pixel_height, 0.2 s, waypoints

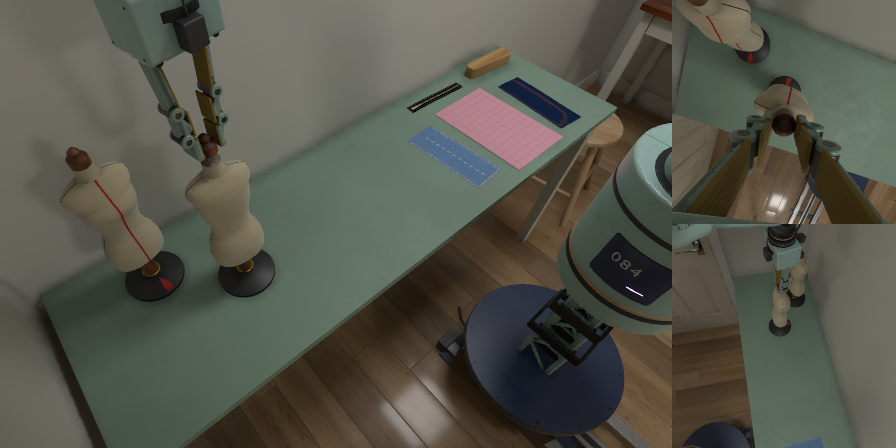R -209 446 512, 0 100 -1, 63 0 78, 32. Camera 858, 0 80 61, 100 0 0

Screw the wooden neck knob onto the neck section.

R204140404501500500488
